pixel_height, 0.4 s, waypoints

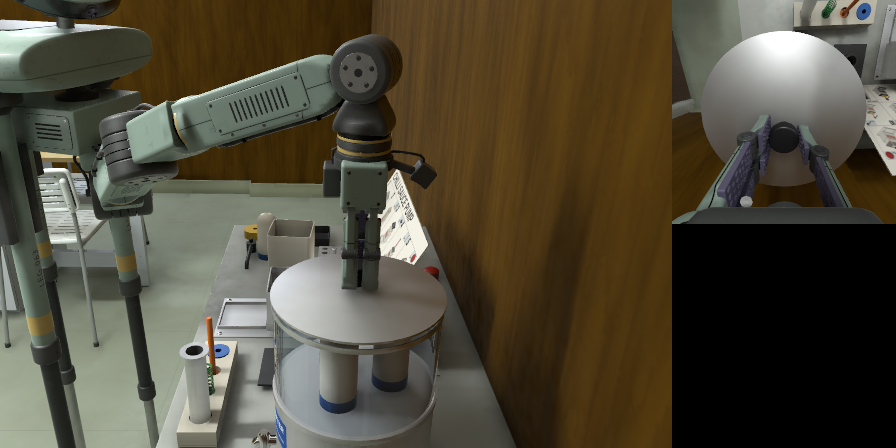R 36 338 654, 0 100 0, 2 0 100, 32. Base. Camera 670, 1 39 92, 100 -2 0

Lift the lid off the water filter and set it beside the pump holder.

R348238352500500500490 B500500500
